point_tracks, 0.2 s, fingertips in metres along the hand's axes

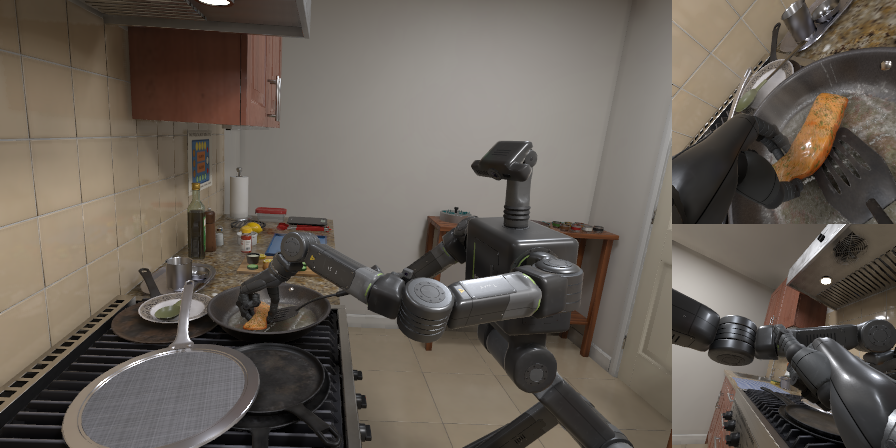R 102 191 949, 6 58 -81, -29 -77 -57, 0, tips 65 95 80, 23 46 56, 5 41 54, -12 40 51, -28 41 56. L -189 225 999, -7 97 22, 96 13 -25, 32, tips 18 -20 125, 24 -67 126, 6 -66 126, -10 -43 57, -22 -41 52. Base. Camera 1417, 6 -97 -22
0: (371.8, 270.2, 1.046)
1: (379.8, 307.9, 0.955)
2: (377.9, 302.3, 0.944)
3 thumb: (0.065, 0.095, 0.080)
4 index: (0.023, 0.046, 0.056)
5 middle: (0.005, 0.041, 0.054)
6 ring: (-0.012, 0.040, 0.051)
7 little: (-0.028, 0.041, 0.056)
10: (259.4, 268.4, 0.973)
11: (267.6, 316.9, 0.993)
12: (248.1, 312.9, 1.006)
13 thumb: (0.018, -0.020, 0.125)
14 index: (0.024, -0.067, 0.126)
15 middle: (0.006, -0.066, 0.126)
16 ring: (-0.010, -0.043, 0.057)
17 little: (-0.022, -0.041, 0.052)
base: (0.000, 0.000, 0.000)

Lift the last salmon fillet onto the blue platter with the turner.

0: (364.9, 269.8, 1.048)
1: (373.0, 307.2, 0.957)
2: (370.9, 301.7, 0.945)
4 index: (0.023, 0.049, 0.056)
5 middle: (0.005, 0.045, 0.052)
6 ring: (-0.012, 0.042, 0.048)
7 little: (-0.029, 0.041, 0.055)
10: (259.4, 268.5, 0.973)
11: (264.8, 316.3, 0.994)
12: (251.1, 313.6, 1.004)
13 thumb: (0.016, -0.031, 0.123)
14 index: (0.023, -0.060, 0.124)
15 middle: (0.006, -0.061, 0.124)
16 ring: (-0.010, -0.043, 0.056)
17 little: (-0.021, -0.041, 0.051)
base: (0.000, 0.000, -0.001)
